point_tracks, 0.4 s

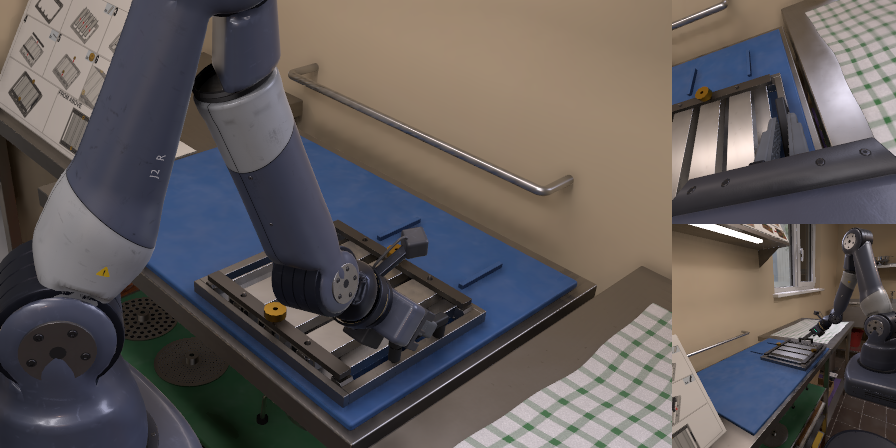R 99 119 1025, 54 30 79, 68 40 -61, 13. Base. Camera 694, 5 -86 -51
0: (367.3, 299.5, 0.930)
1: (408.0, 315.8, 1.035)
2: (428.3, 328.9, 1.015)
base: (0.000, 0.000, 0.000)

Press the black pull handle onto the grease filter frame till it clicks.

0: (367.7, 304.4, 0.934)
1: (411.3, 323.9, 1.035)
2: (423.7, 331.9, 1.023)
